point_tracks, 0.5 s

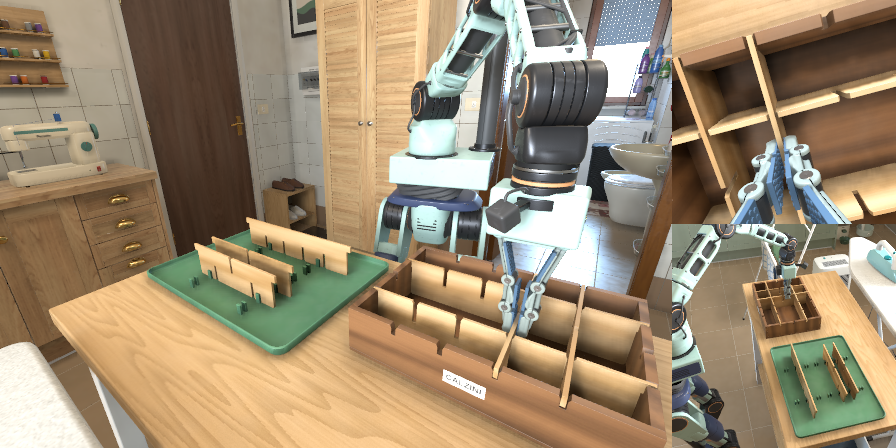R 244 127 449, 4 94 35, -79 -18 59, 4. Base. Camera 364, -4 -93 -36
0: (531.1, 235.1, 0.407)
1: (526.3, 320.6, 0.442)
2: (506.8, 314.4, 0.456)
base: (0.000, 0.000, 0.000)

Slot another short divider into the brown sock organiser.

0: (531.4, 235.9, 0.407)
1: (536.1, 324.5, 0.436)
2: (496.9, 311.8, 0.463)
